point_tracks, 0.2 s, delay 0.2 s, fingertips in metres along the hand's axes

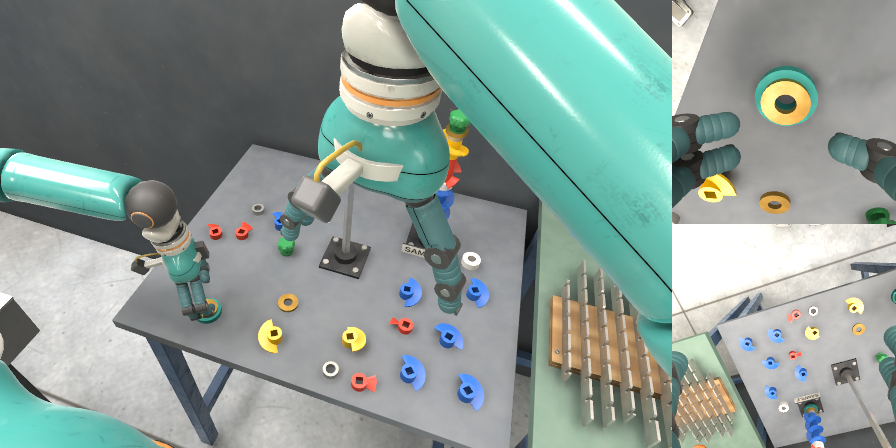R 27 26 380, -3 69 72, -83 -42 36, 126, tips 0 -75 146, 12 74 147, -12 74 147. L -242 133 844, 14 69 71, -18 -69 70, 54, tips 0 36 134, 12 -35 135, -12 -35 134. Base. Camera 763, 3 -69 -72
0: (383.0, 135.4, 0.293)
1: (448.2, 295.7, 0.354)
2: (297.5, 218.2, 0.407)
3 thumb: (0.000, -0.075, 0.146)
4 index: (0.012, 0.074, 0.147)
5 middle: (-0.012, 0.074, 0.147)
10: (180.1, 252.8, 0.759)
11: (205.3, 279.1, 0.870)
12: (204.5, 310.7, 0.818)
13 thumb: (0.000, 0.036, 0.134)
14 index: (0.012, -0.035, 0.135)
15 middle: (-0.012, -0.035, 0.134)
base: (0.000, 0.000, 0.000)

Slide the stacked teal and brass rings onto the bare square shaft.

0: (383.3, 135.9, 0.294)
1: (448.5, 296.0, 0.354)
2: (297.9, 218.6, 0.407)
10: (162.7, 264.3, 0.773)
11: (206.5, 283.8, 0.881)
12: (208.6, 313.5, 0.826)
